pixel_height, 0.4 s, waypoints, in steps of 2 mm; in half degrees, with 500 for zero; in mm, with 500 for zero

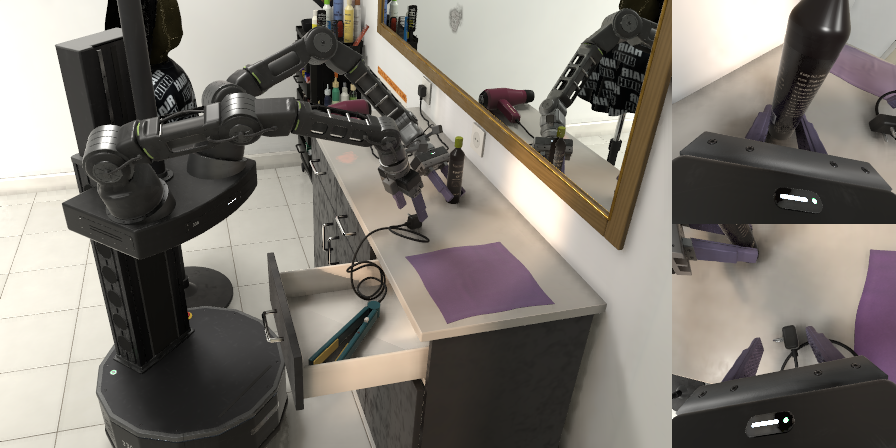R 200 837 1452, 32 91 24, 59 0 -81, 71. L 337 866 1591, 52 53 -67, -79 0 -61, 38. Camera 1692, 0 52 85, 100 0 0

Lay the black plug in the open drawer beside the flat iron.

R412219410500497499500 L454193413500500500462
